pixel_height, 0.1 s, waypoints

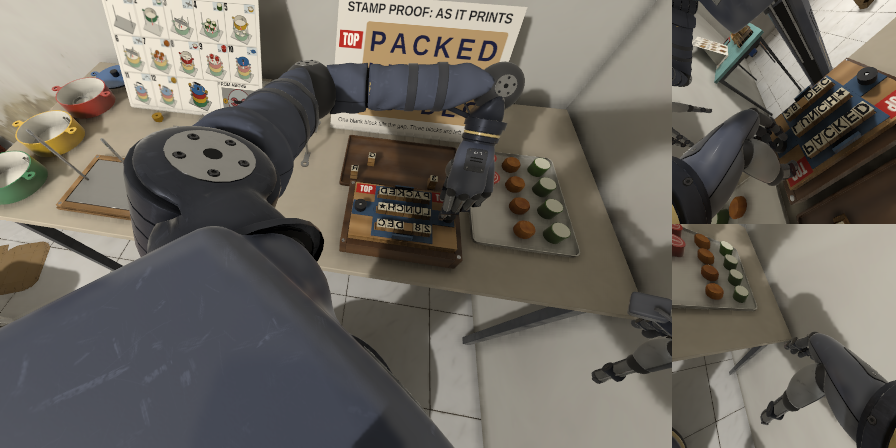R 420 437 40, 0 100 0, 83 0 56, 96, tips 15 -12 123, 21 106 124, 4 106 125, -13 107 122, -28 104 102. L 223 469 318, 0 100 0, 25 0 97, 21, tips 16 -22 124, 16 -74 126, 6 -43 74, -10 -40 65, -21 -39 59. Base. Head 56 60. Camera 548, 0 87 50, 100 0 0

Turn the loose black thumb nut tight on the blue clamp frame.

R623349110 L444200079500498500495t500500500i500512498m500500499r500500500l500500500 B500500500 E496499
